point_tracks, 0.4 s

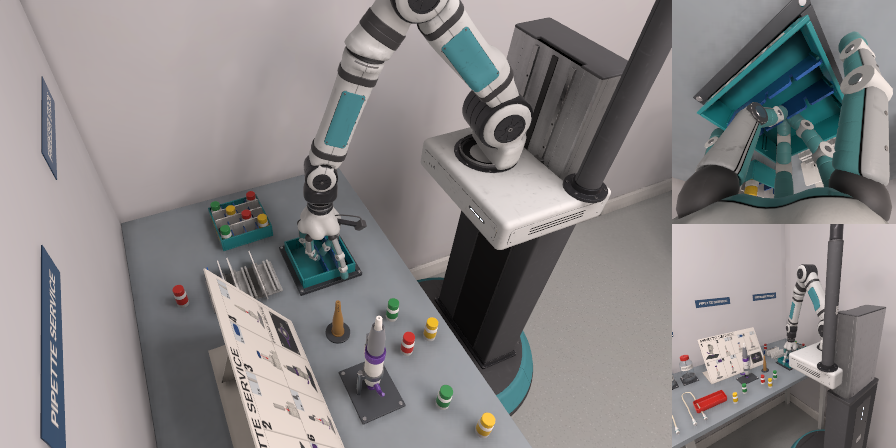R -42 72 1211, -4 74 68, -92 24 -31, 1, tips 0 -6 145, 90 -29 145, 6 8 148, -6 8 147, -89 -29 145. Base. Camera 947, 0 -71 -71
0: (318.8, 216.0, 1.130)
1: (322.1, 250.5, 1.215)
2: (314.2, 252.8, 1.208)
3: (0.000, -0.006, 0.145)
4: (0.090, -0.029, 0.145)
5: (0.006, 0.008, 0.148)
6: (-0.006, 0.008, 0.147)
7: (-0.089, -0.029, 0.145)
base: (0.000, 0.000, 0.000)

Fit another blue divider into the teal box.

0: (318.8, 216.2, 1.131)
1: (322.6, 250.6, 1.216)
2: (313.8, 253.0, 1.208)
3: (0.000, -0.007, 0.145)
4: (0.089, -0.029, 0.145)
5: (0.006, 0.009, 0.148)
6: (-0.006, 0.009, 0.148)
